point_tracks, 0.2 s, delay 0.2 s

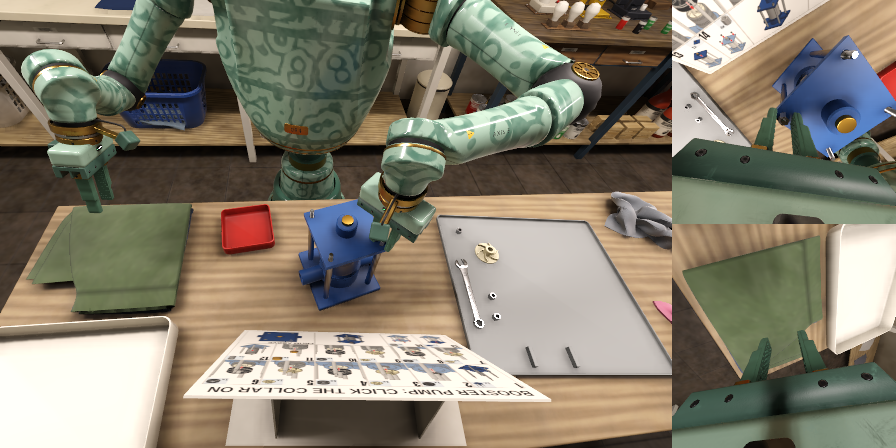R -451 -46 595, -15 82 56, 14 57 -81, 38. L 86 28 566, -7 58 81, -76 -56 33, 21. Base. Camera 660, 8 -59 -81
0: (80.0, 138.0, 0.528)
1: (106.4, 191.4, 0.618)
2: (92.1, 206.9, 0.571)
10: (397.7, 195.6, 0.468)
11: (373.0, 232.0, 0.573)
12: (391.3, 244.9, 0.559)
base: (0.000, 0.000, 0.000)

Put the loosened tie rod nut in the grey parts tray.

0: (80.2, 138.0, 0.528)
1: (106.6, 191.3, 0.618)
2: (92.2, 206.8, 0.571)
10: (398.2, 196.1, 0.469)
11: (373.8, 231.6, 0.574)
12: (390.6, 246.0, 0.559)
